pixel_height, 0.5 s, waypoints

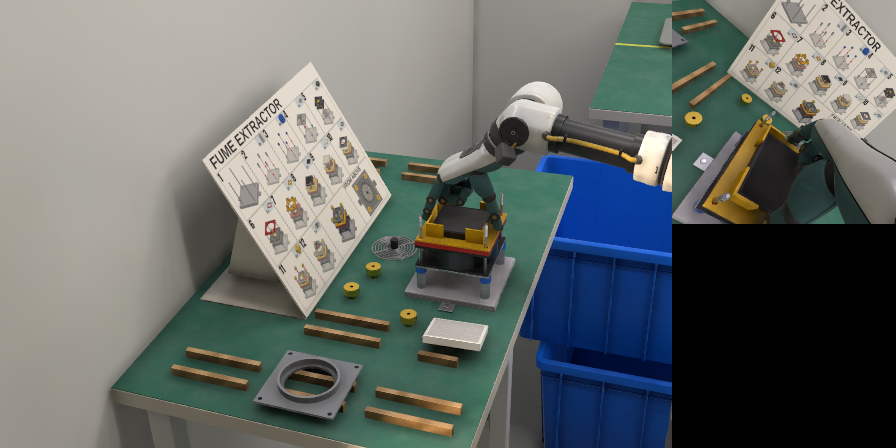R 156 776 1329, 0 100 1, -93 0 36, 72, tips 15 -12 123, 15 106 123, 6 43 73, -10 40 65, -21 39 59. Base. Camera 893, -3 50 86, 100 6 0

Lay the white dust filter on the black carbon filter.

R461204145500500500501t500499500i500501500m500500500r500500501l500500500 B500500500
